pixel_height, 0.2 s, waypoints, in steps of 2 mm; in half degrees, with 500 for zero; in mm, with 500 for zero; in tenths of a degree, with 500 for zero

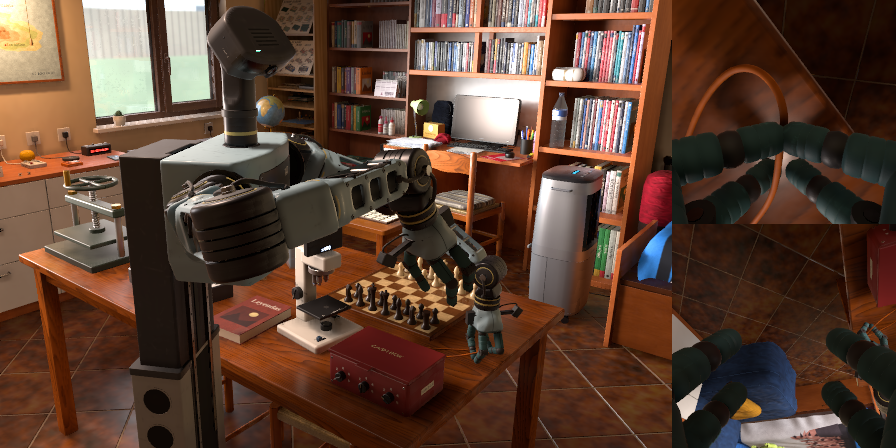R 177 392 922, 37 90 23, -53 0 85, 48, tips 19 -32 131, 19 32 131, -19 32 131, -19 -32 131. L 358 756 1333, 0 100 0, 19 0 -98, 0, tips 19 5 109, 19 -6 108, -19 -9 129, -19 9 130. Base. Camera 1538, 0 30 95, 100 0 0

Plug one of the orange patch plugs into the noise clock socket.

R444283573500500500501t500500500i500500500m500500500r500500500 Lt500487489i500519481m500506498r500494498 B500500500
